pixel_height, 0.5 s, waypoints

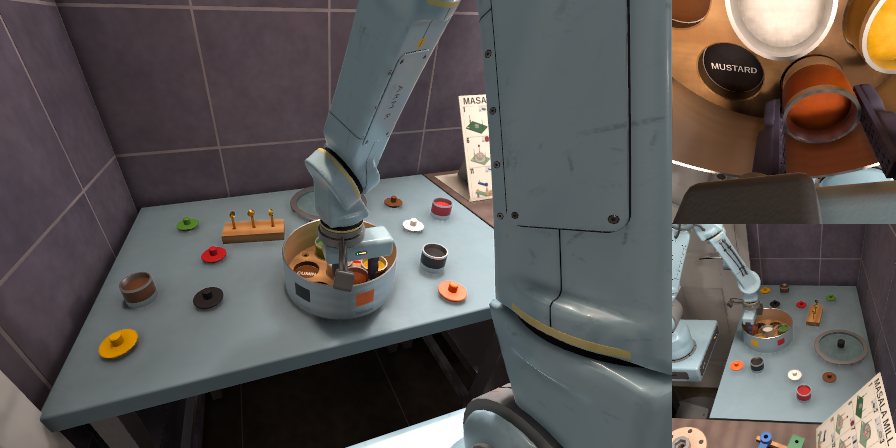R 10 352 383, 1 100 0, 97 -1 23, 47. Camera 402, 0 53 85, 100 0 0

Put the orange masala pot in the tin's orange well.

R340286037500500500491
